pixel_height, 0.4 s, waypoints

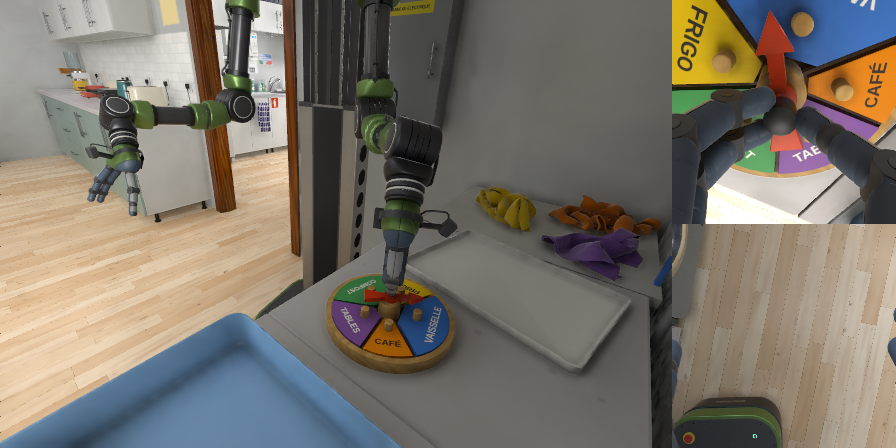R -561 322 744, -23 89 -39, -90 -5 44, 126, tips 0 -75 146, 12 74 147, -12 74 147. L 108 325 442, 0 100 0, -25 0 -97, 11, tips 0 15 145, 12 -14 146, -12 -14 147. Base. Camera 417, 1 44 90, 100 -3 0

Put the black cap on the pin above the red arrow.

R113202094 L391285084505500498489t500492496i500507497m500508497 B500500500
